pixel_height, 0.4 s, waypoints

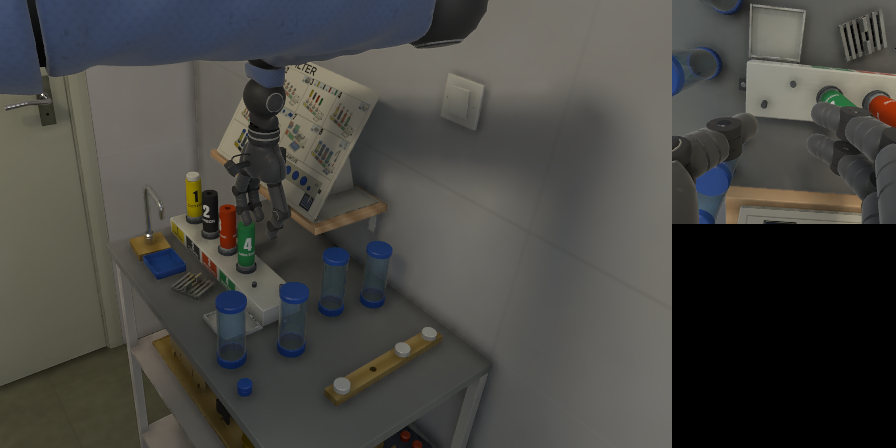R -100 596 1002, 0 100 1, -65 -1 76, 44, tips 0 -34 177, 15 32 178, -15 32 178. Base. Camera 814, 4 51 86, 100 -8 0

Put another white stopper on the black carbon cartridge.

R302262206499500500501t500500500i500500500m500500500 B500500500
